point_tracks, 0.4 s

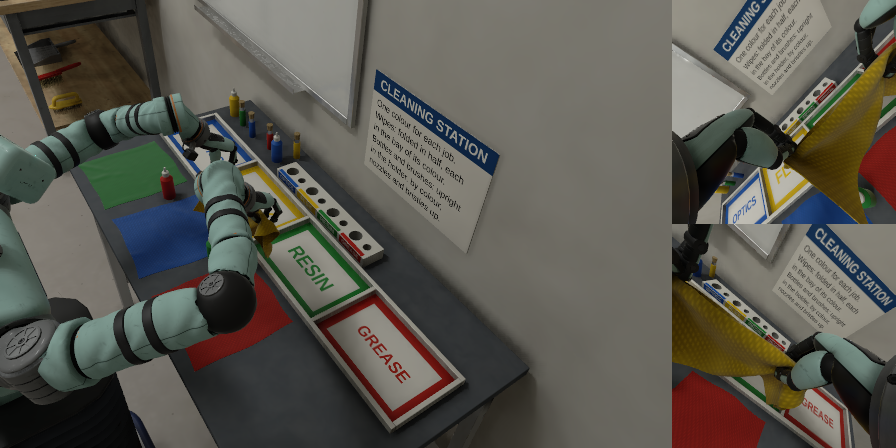R -169 -4 1186, -14 63 76, 82 -35 45, 1, tips 14 44 101, 18 53 106, 4 61 105. L -258 -120 1254, -6 73 68, -82 35 -45, 0, tips 16 -42 101, 19 -45 106, 6 -40 102. Base. Camera 1066, 7 -73 -68
0: (260.1, 183.6, 1.095)
1: (253.7, 223.0, 1.181)
2: (262.2, 219.7, 1.191)
3: (0.014, 0.044, 0.101)
4: (0.018, 0.053, 0.106)
5: (0.004, 0.061, 0.105)
10: (219.6, 127.3, 1.172)
11: (219.9, 172.5, 1.250)
12: (227.8, 169.9, 1.258)
13: (0.016, -0.042, 0.101)
14: (0.019, -0.045, 0.106)
15: (0.006, -0.040, 0.102)
base: (0.000, 0.000, 0.000)

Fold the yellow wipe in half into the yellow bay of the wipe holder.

0: (260.3, 183.6, 1.095)
1: (254.0, 222.9, 1.182)
2: (262.1, 219.8, 1.191)
3: (0.014, 0.048, 0.099)
4: (0.018, 0.046, 0.105)
10: (219.8, 127.4, 1.173)
11: (220.1, 172.6, 1.250)
12: (228.0, 170.0, 1.259)
13: (0.018, -0.067, 0.084)
14: (0.015, -0.017, 0.090)
15: (0.004, -0.034, 0.099)
base: (0.018, 0.115, 0.001)
